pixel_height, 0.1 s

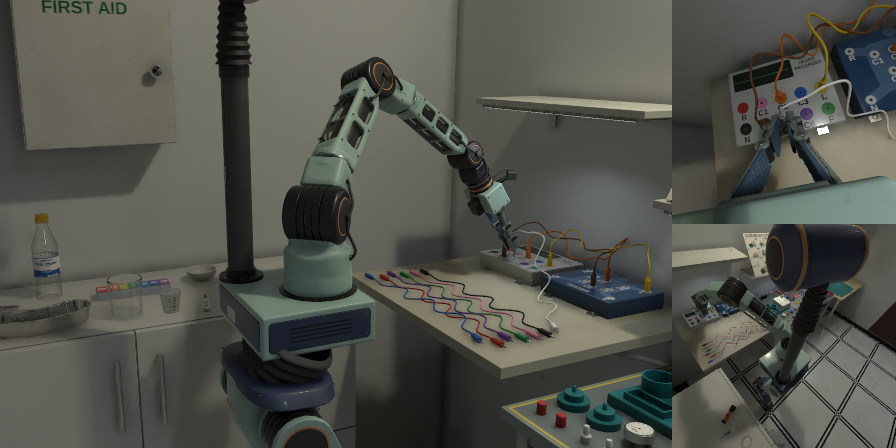R 453 465 1778, 49 84 22, 41 0 -91, 10. Base. Camera 555, 0 23 97, 100 0 0

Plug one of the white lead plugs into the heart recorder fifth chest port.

R509244083500500499490
